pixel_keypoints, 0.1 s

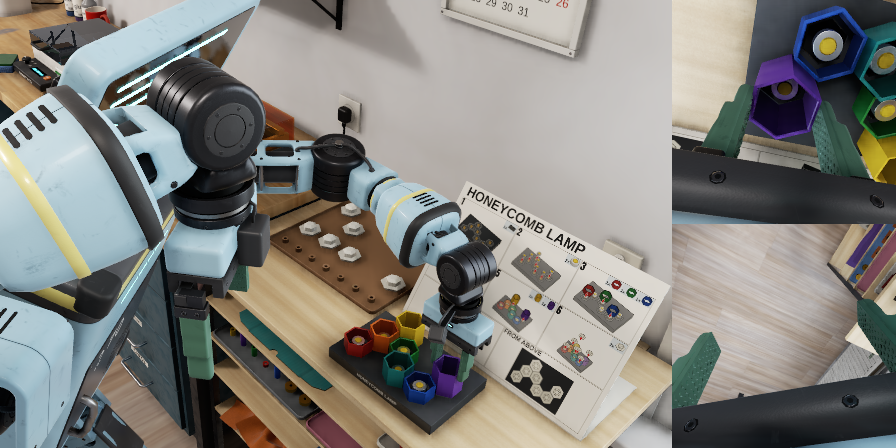R -107 88 631, -4 83 56, 15 -55 82, 110. L 197 243 1170, -3 84 55, -69 -41 59, 47. Base. Camera 927, 4 -83 -55

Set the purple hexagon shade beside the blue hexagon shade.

R377478500 L620633502598697501625726504
